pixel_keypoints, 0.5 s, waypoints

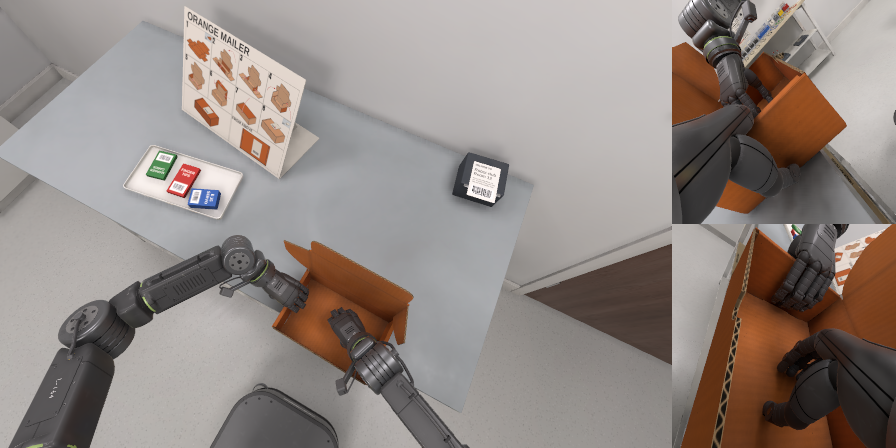R 12 266 797, -3 38 92, -54 -78 31, 36, tips 12 17 104, 17 64 105, 4 68 105, -10 69 103, -23 70 92. L -114 198 815, 13 46 88, -83 -43 35, 12, tips 14 -30 102, 17 -55 104, 3 -54 105, -11 -53 102, -24 -63 91. Base. Camera 851, 2 -39 -92

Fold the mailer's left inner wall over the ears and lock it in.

R506654515511679511498645514t500495501i501502500m500499500r500500500l500500500 L429584430435601444456619428t499516502i501487501m500487500r500487499l502492500 B500500500
